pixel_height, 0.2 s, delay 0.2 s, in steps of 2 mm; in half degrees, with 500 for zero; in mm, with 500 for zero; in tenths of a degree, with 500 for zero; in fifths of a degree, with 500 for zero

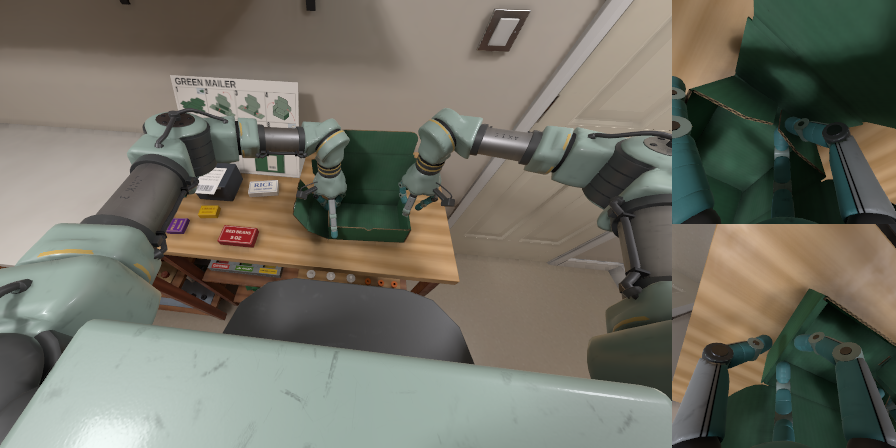R 215 515 401, 0 100 0, -100 0 5, 31, tips 0 -24 146, 21 10 145, -20 11 145. L -16 557 426, 0 100 -4, -91 2 40, 65, tips 0 10 145, 93 -54 132, -2 -4 141. Base. Head 6 56. Camera 1454, 0 84 55, 100 0 0

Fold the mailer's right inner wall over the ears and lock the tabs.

R408208463499500499502t500500501i500503503m499502503 L330208447501500501501t500507500i500500501m492495503 B500500500
